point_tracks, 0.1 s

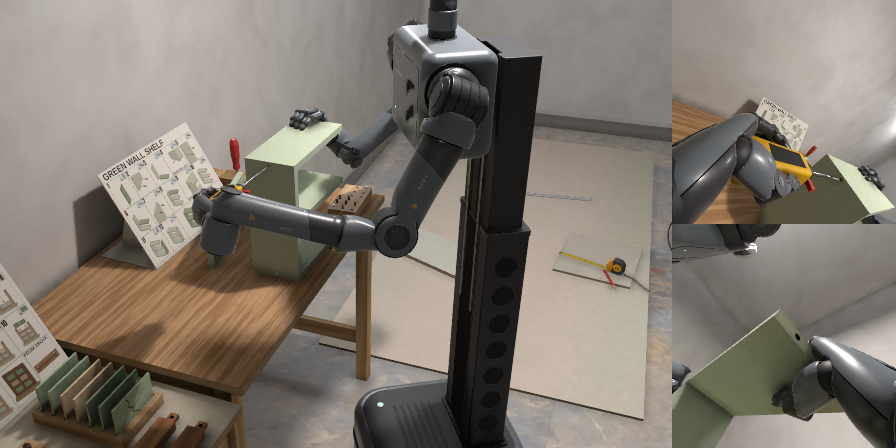R -95 -256 2034, -61 41 -68, -3 -87 -49, 11, tips 17 32 123, 25 59 124, 6 60 124, -14 60 121. L -250 -60 1682, 40 -25 88, 91 18 -37, 35, tips 17 -21 123, 26 -72 125, 6 -73 125, -14 -67 121. Base. Camera 1092, -1 -88 -48
0: (327.3, 116.8, 2.115)
1: (300.7, 135.4, 2.041)
2: (300.2, 125.0, 2.026)
3: (0.017, 0.032, 0.123)
4: (0.025, 0.059, 0.124)
5: (0.006, 0.060, 0.124)
6: (-0.014, 0.060, 0.121)
10: (195.8, 209.1, 1.576)
11: (236.0, 198.6, 1.672)
12: (215.4, 194.7, 1.692)
13: (0.017, -0.021, 0.123)
14: (0.026, -0.072, 0.125)
15: (0.006, -0.073, 0.125)
16: (-0.014, -0.067, 0.121)
base: (0.000, 0.000, 0.000)

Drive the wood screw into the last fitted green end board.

0: (327.6, 116.6, 2.114)
1: (300.9, 133.3, 2.037)
2: (300.5, 126.5, 2.027)
3: (0.028, 0.084, 0.087)
4: (0.022, 0.029, 0.107)
5: (0.006, 0.044, 0.116)
6: (-0.013, 0.050, 0.117)
10: (196.1, 208.8, 1.575)
11: (233.4, 197.9, 1.673)
12: (218.3, 195.0, 1.688)
13: (0.027, -0.076, 0.092)
14: (0.023, -0.038, 0.112)
15: (0.006, -0.052, 0.117)
16: (-0.016, -0.061, 0.119)
